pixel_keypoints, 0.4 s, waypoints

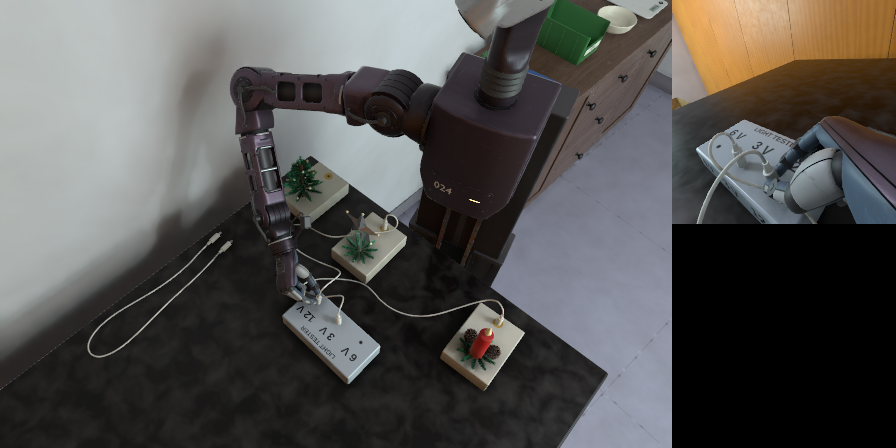R -45 158 1120, 70 62 36, -39 75 -53, 0, tips 16 32 104, 15 50 105, 5 38 53, -9 36 47, -19 35 43. Base. Camera 2071, 0 -57 -82

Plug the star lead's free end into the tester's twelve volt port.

R437557496481598498476613495t496492500i498505500m500498508r500498505l501498505 B500500500
